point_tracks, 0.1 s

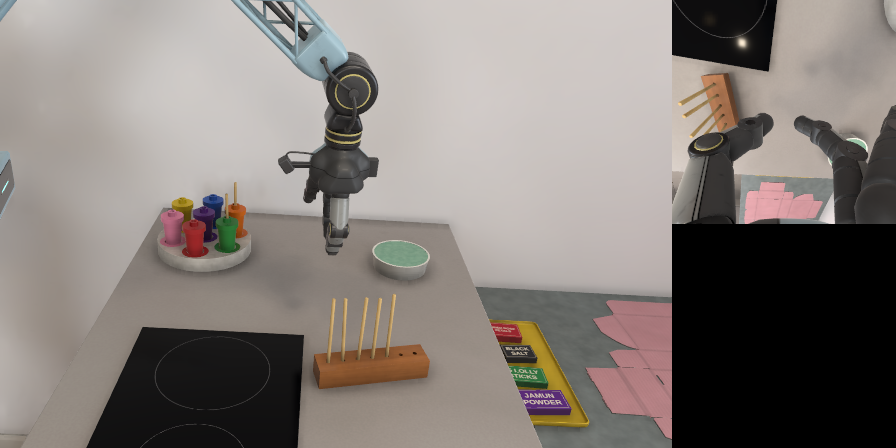R -9 20 1088, -11 86 50, -13 -51 85, 25, tips 0 -25 176, 30 123 159, 0 23 178, -30 125 157. Camera 687, 7 -90 -43
0: (337.4, 173.4, 1.028)
1: (331.8, 240.8, 1.069)
2: (328.7, 227.6, 1.107)
3: (0.000, -0.025, 0.176)
4: (0.030, 0.123, 0.159)
5: (0.000, 0.023, 0.178)
6: (-0.030, 0.125, 0.157)

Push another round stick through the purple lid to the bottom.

0: (358.2, 183.7, 0.995)
1: (352.8, 253.0, 1.035)
2: (348.8, 239.2, 1.073)
4: (0.030, 0.125, 0.157)
5: (0.000, 0.024, 0.178)
6: (-0.030, 0.124, 0.157)
